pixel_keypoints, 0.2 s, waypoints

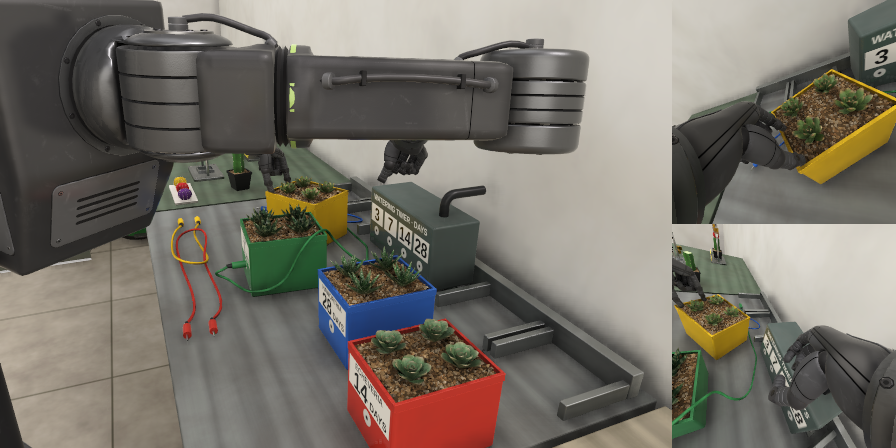R 88 -79 925, -34 81 48, 40 -34 85, 11, tips 14 23 90, 15 56 91, 5 36 62, -8 34 56, -18 33 51. L -135 -87 1160, 14 95 27, -62 30 -72, 25, tips 19 -19 107, 15 -77 107, 5 -37 58, -8 -35 52, -18 -33 47. Base. Camera 1300, 1 -92 -38

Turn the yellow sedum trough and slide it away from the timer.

R574342500544436497551428502t500499500i500501500m500500500r500500500l500500500 L417364493424448494434440492t495502499i498515500m500500498r500500498l500500498 B500500500
